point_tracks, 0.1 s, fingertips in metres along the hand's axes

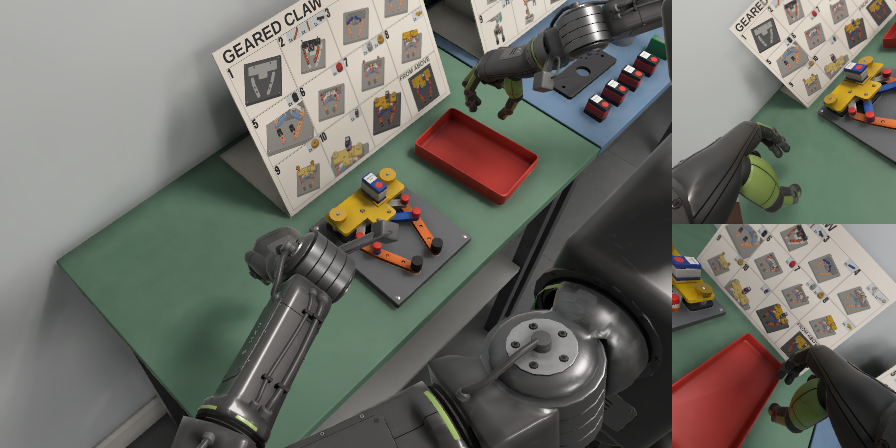R 270 -205 1162, 0 57 82, -87 -41 29, 35, tips 15 22 124, 24 72 125, 6 72 125, -10 40 66, -21 39 59. L -59 81 922, 0 57 82, 51 71 -50, 47, tips 15 -16 124, 24 -78 126, 6 -77 125, -10 -40 66, -22 -39 59. Base. Camera 915, 0 -57 -82
0: (502.2, 53.2, 1.064)
1: (502.8, 112.2, 1.154)
2: (473.8, 101.1, 1.170)
3 thumb: (0.015, 0.022, 0.124)
4 index: (0.024, 0.072, 0.125)
5 middle: (0.006, 0.072, 0.125)
6 ring: (-0.010, 0.040, 0.066)
7 little: (-0.021, 0.039, 0.059)
10: (287.3, 232.6, 0.823)
11: (304.3, 299.0, 0.905)
12: (281.6, 263.1, 0.938)
13 thumb: (0.015, -0.016, 0.124)
14 index: (0.024, -0.078, 0.126)
15 middle: (0.006, -0.077, 0.125)
16 ring: (-0.010, -0.040, 0.066)
17 little: (-0.022, -0.039, 0.059)
base: (0.000, 0.000, 0.000)

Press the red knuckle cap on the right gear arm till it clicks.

0: (502.1, 53.4, 1.064)
1: (502.7, 112.3, 1.155)
2: (473.7, 101.2, 1.170)
7 little: (-0.022, 0.039, 0.059)
10: (278.5, 242.4, 0.815)
11: (297.0, 308.6, 0.897)
12: (274.9, 272.0, 0.930)
15 middle: (0.006, -0.078, 0.125)
17 little: (-0.021, -0.039, 0.059)
